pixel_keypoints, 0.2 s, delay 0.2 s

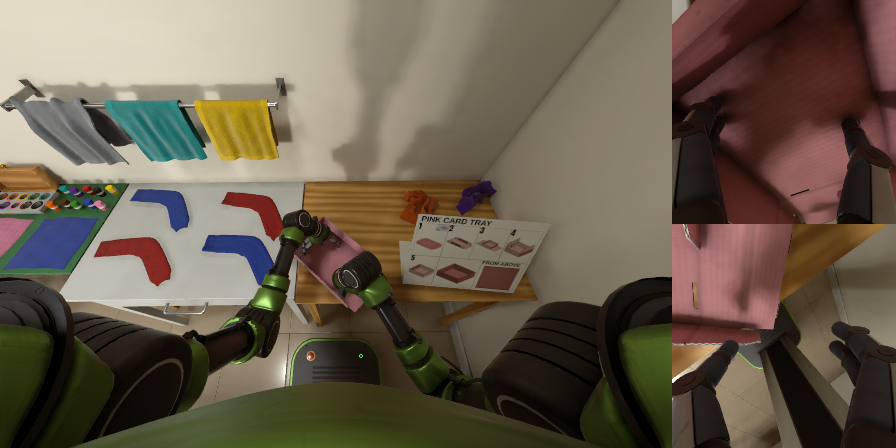R 69 241 743, 30 62 72, 86 16 -49, 103, tips 0 -61 146, 12 59 147, -12 59 147. L -63 101 949, -1 53 85, 98 -15 10, 126, tips 0 75 145, 12 -74 146, -12 -74 146. Base. Head 0 57. Camera 870, 0 -54 -84

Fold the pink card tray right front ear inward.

R508595481500608486537626484t500498500i500502500m500502500 L483515508499532507468539506t500494503i500505501m500505502 B500500500
